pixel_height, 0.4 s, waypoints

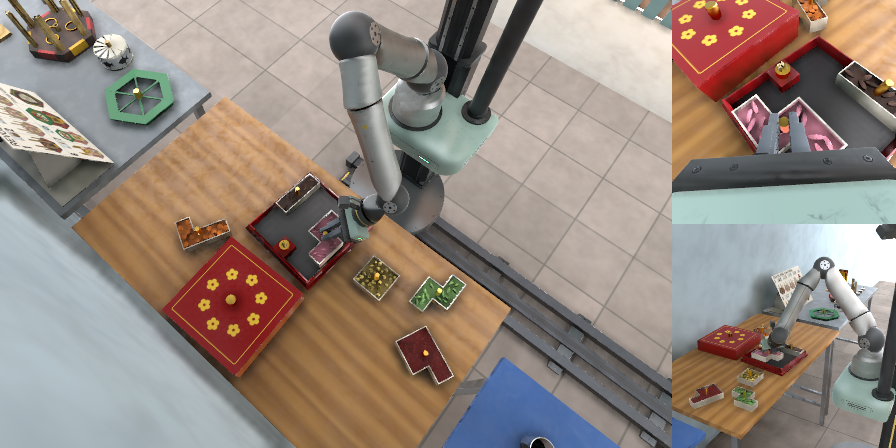R -25 1057 419, -72 68 -13, -17 0 99, 12. Base. Camera 1141, 0 92 39, 100 0 0

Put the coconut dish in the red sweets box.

R325234074500500500488 B500500500
